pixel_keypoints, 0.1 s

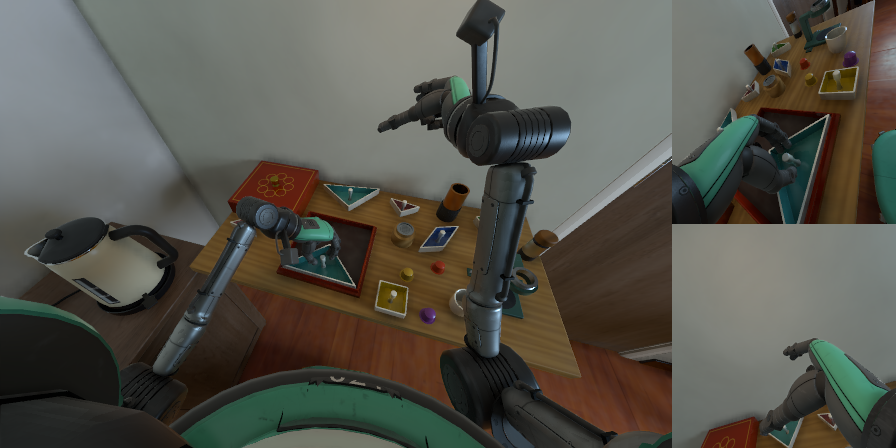R 121 -205 400, -59 -19 78, 65 -68 33, 96, tips 15 -12 123, 23 105 124, 6 106 125, -10 40 69, -22 39 61. L -34 84 565, 4 69 73, -88 37 -30, 28, tips 15 -25 124, 23 -68 125, 7 -68 126, -10 -41 66, -21 -39 59. Base. Head 8 48. Camera 543, -1 -64 -77

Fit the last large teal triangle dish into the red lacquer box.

R638301506550351510582306499t500511501i500486501m500488500r500501497l501500498 L481499497476554496495541500t500501500i500499500m500499500r500500499l500500499 B500500500
